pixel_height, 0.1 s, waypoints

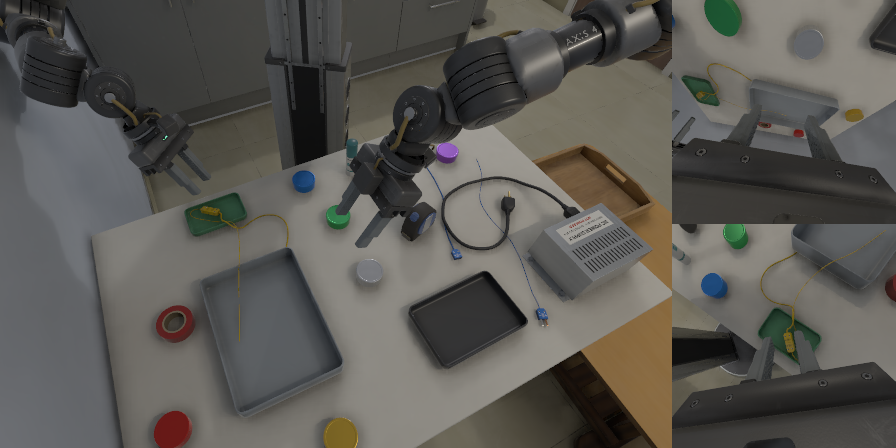R -266 579 519, 47 87 -16, -31 -1 -95, 29. L 30 520 375, -45 87 -22, 44 0 -90, 61. Base. Camera 681, 0 81 59, 100 0 0

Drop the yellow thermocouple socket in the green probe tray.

R197181102501500500500 L351225160500500500500
